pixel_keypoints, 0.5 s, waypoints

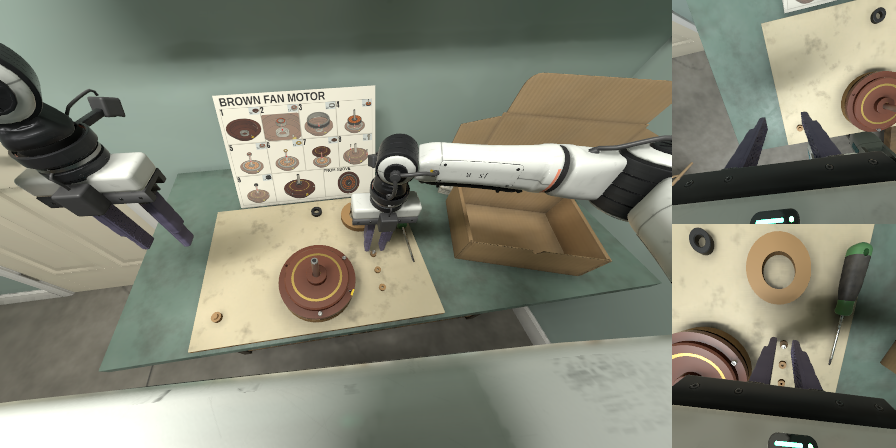R 96 52 559, 0 59 81, 100 -4 3, 26. L -306 27 402, 0 59 81, 100 -7 5, 60. Base. Camera 532, 0 -59 -81

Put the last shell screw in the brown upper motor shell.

R544490521533533518540533516 L276452501 B500500500
